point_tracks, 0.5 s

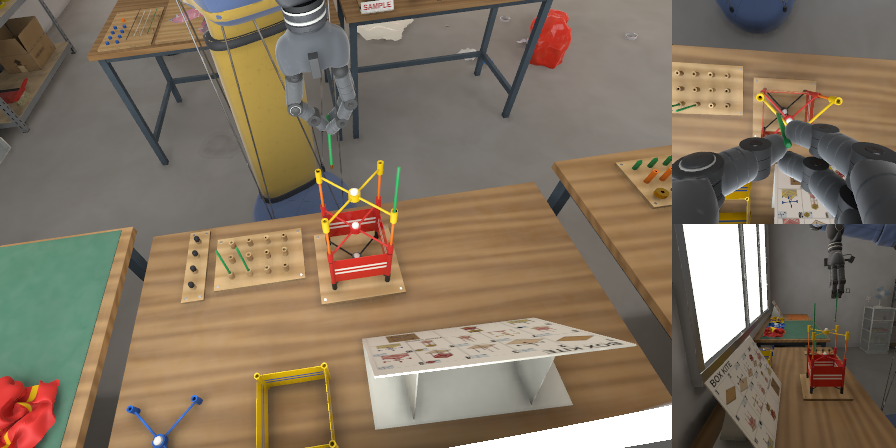R -17 -189 655, 14 53 83, 98 -18 -4, 0, tips 0 -9 176, 15 10 178, -15 6 177. Base. Camera 869, -7 -60 -80
0: (313.5, 59.0, 0.555)
1: (320.4, 120.3, 0.656)
2: (331.2, 118.1, 0.655)
3: (0.000, -0.009, 0.176)
4: (0.015, 0.010, 0.178)
5: (-0.015, 0.006, 0.177)
base: (0.000, 0.000, 0.000)

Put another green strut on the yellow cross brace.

0: (376.2, 45.6, 0.569)
1: (374.0, 107.4, 0.670)
2: (384.6, 105.2, 0.669)
3: (0.000, -0.005, 0.174)
4: (0.015, 0.006, 0.176)
5: (-0.015, 0.005, 0.177)
base: (0.000, 0.000, -0.001)
